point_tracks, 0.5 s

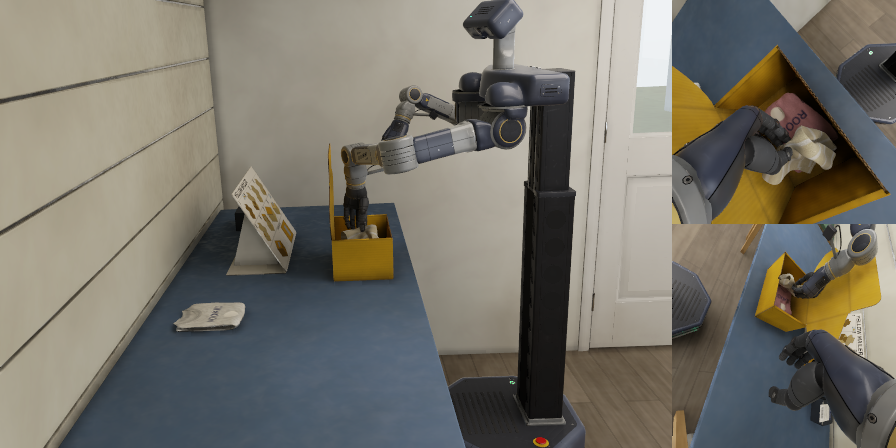R 211 -229 2329, -13 84 52, -38 44 -81, 45, tips 15 17 124, 21 76 126, 4 77 125, -13 77 121, -27 79 109. L 83 15 2028, 3 98 -20, -3 -20 -98, 0, tips 15 -42 122, 21 -57 125, 4 -57 124, -13 -54 122, -28 -56 109. Base. Camera 728, -4 -96 -29
0: (399.7, 128.4, 2.266)
1: (396.5, 155.9, 2.355)
2: (390.9, 162.5, 2.303)
3: (0.015, 0.017, 0.124)
4: (0.021, 0.076, 0.126)
5: (0.004, 0.077, 0.125)
6: (-0.013, 0.077, 0.121)
7: (-0.027, 0.079, 0.109)
10: (359.9, 190.5, 2.051)
11: (361.5, 227.2, 2.018)
12: (361.4, 228.4, 2.038)
13: (0.015, -0.042, 0.122)
14: (0.021, -0.057, 0.125)
15: (0.004, -0.057, 0.124)
16: (-0.013, -0.054, 0.122)
17: (-0.028, -0.056, 0.109)
base: (0.000, 0.000, 0.000)

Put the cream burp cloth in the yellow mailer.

0: (399.8, 128.4, 2.266)
1: (396.5, 155.9, 2.355)
2: (390.9, 162.5, 2.302)
10: (360.8, 198.5, 2.107)
11: (361.7, 233.7, 2.066)
12: (361.7, 235.2, 2.085)
13: (0.016, -0.053, 0.119)
14: (0.021, -0.049, 0.122)
15: (0.004, -0.054, 0.123)
16: (-0.013, -0.053, 0.122)
17: (-0.028, -0.055, 0.109)
